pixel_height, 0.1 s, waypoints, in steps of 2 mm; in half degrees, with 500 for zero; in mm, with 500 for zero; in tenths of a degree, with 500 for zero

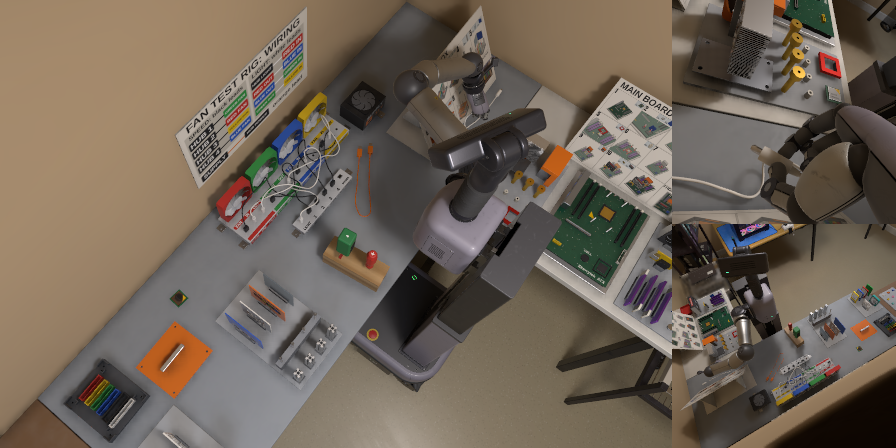R 527 1505 984, 15 95 28, 36 21 -91, 0, tips 15 33 90, 15 51 93, 5 38 52, -9 37 46. Base. Camera 2443, 4 93 36, 100 -5 0

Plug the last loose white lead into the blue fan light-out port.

R466121494477514519500t506528472i509468467m500500500r500500500 B500500500
